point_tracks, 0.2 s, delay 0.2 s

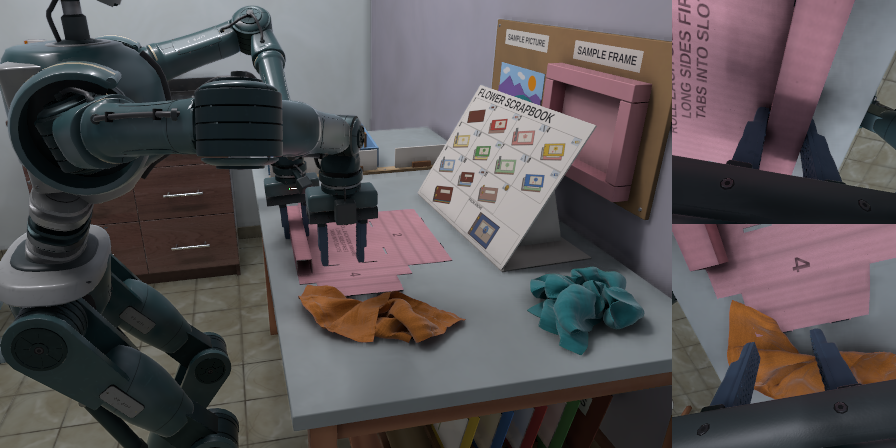R 11 53 924, 2 91 42, 99 -9 14, 50. L -84 16 1170, 7 91 41, -98 13 -12, 30. Base. Camera 503, -2 -91 -41
0: (340.1, 188.3, 0.874)
1: (321.1, 256.6, 0.919)
2: (361.8, 252.5, 0.929)
10: (289.9, 177.3, 1.121)
11: (284.1, 231.8, 1.167)
12: (307.1, 228.7, 1.173)
base: (0.000, 0.000, 0.000)

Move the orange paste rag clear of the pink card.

0: (323.9, 207.7, 0.830)
1: (304.7, 278.4, 0.876)
2: (347.6, 274.0, 0.885)
10: (289.4, 181.7, 1.125)
11: (284.4, 235.6, 1.172)
12: (306.0, 232.6, 1.178)
